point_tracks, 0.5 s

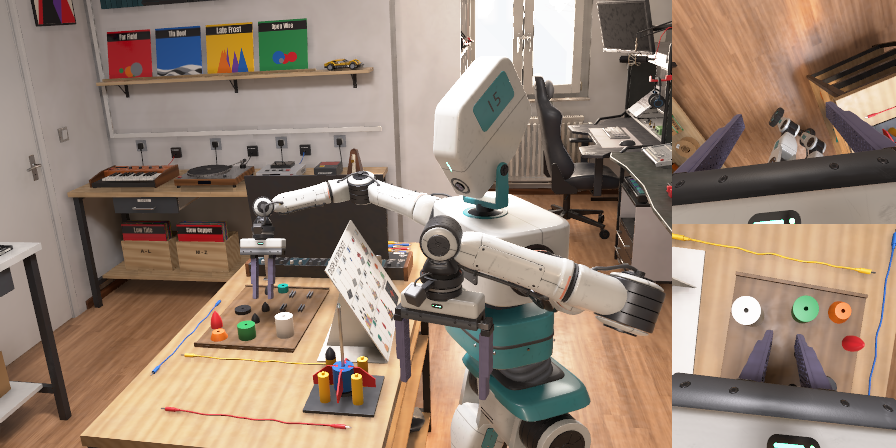R -215 209 1926, 0 100 -3, -97 1 23, 35. L 183 267 1107, 7 95 31, -87 -10 48, 128. Base. Camera 890, -7 -95 -31
0: (262.2, 253.2, 1.929)
1: (271.0, 294.0, 1.920)
2: (253.4, 293.7, 1.932)
10: (441.6, 316.5, 1.070)
11: (402.5, 371.4, 1.143)
12: (485.7, 389.8, 1.072)
base: (0.000, 0.000, 0.000)

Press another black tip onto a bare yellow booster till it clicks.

0: (258.0, 262.2, 1.988)
1: (262.9, 302.5, 1.977)
2: (247.5, 300.4, 1.999)
10: (441.5, 316.5, 1.070)
11: (402.5, 371.5, 1.143)
12: (485.6, 389.8, 1.072)
